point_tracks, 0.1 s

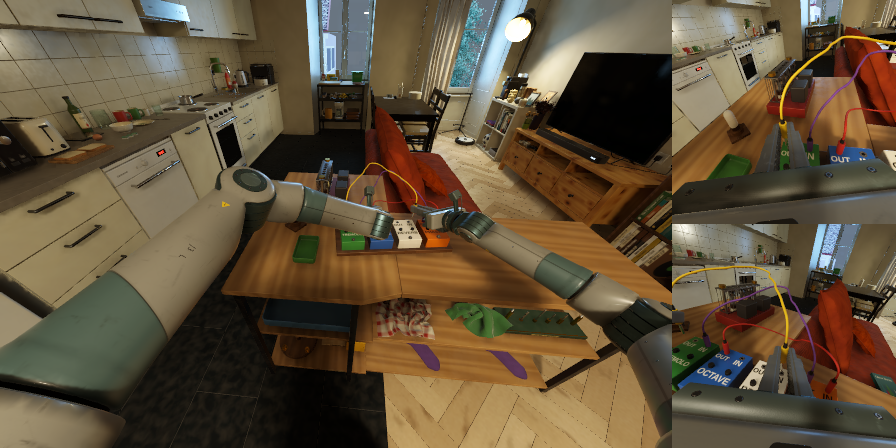R 304 -58 850, -30 -27 92, 95 -20 26, 12. L 41 -52 840, -28 -20 94, 95 -19 24, 12. Base. Head 0 38. Camera 633, 0 -78 -62
0: (438.1, 215.0, 0.740)
1: (411.5, 208.4, 0.845)
2: (418.8, 206.9, 0.854)
10: (357.8, 214.5, 0.727)
11: (349.8, 208.3, 0.843)
12: (341.8, 209.8, 0.836)
base: (0.000, 0.000, 0.000)
head: (0.000, 0.665)

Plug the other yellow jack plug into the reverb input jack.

0: (435.9, 215.2, 0.752)
1: (411.4, 208.4, 0.860)
2: (415.9, 207.5, 0.865)
10: (357.1, 215.0, 0.740)
11: (347.9, 209.1, 0.855)
12: (342.9, 210.1, 0.850)
head: (0.002, 0.664)
